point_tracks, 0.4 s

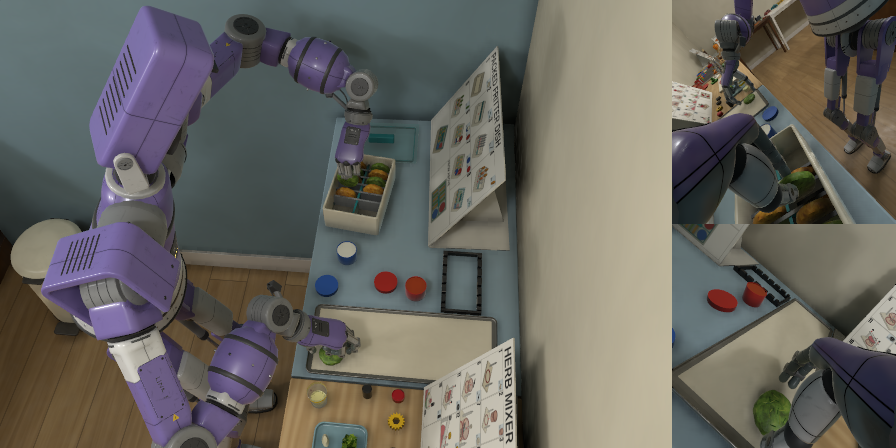R -11 267 1490, 7 59 81, 100 -7 -3, 63, tips 15 8 125, 23 86 125, 7 86 126, -10 40 66. L 29 -129 1691, 6 56 83, 27 -81 53, 2, tips 16 -34 124, 16 -59 125, 7 -44 69, -10 -41 62. Base. Camera 1395, -8 -58 -81
0: (325.7, 320.3, 1.393)
1: (310.9, 347.9, 1.491)
2: (349.3, 345.5, 1.488)
3: (0.015, 0.008, 0.125)
4: (0.023, 0.086, 0.125)
5: (0.007, 0.086, 0.126)
6: (-0.010, 0.040, 0.066)
10: (344.5, 138.2, 1.592)
11: (347.9, 167.1, 1.697)
12: (345.5, 174.0, 1.685)
13: (0.016, -0.034, 0.124)
14: (0.016, -0.059, 0.125)
15: (0.007, -0.044, 0.069)
16: (-0.010, -0.041, 0.062)
base: (0.000, 0.000, 0.000)

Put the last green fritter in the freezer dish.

0: (326.3, 324.4, 1.407)
1: (312.5, 351.6, 1.505)
2: (349.0, 348.6, 1.503)
3: (0.015, 0.010, 0.125)
4: (0.023, 0.084, 0.125)
5: (0.007, 0.083, 0.126)
10: (345.0, 145.8, 1.614)
11: (348.3, 174.2, 1.718)
12: (346.2, 180.4, 1.708)
13: (0.016, -0.037, 0.124)
14: (0.016, -0.057, 0.125)
16: (-0.010, -0.041, 0.061)
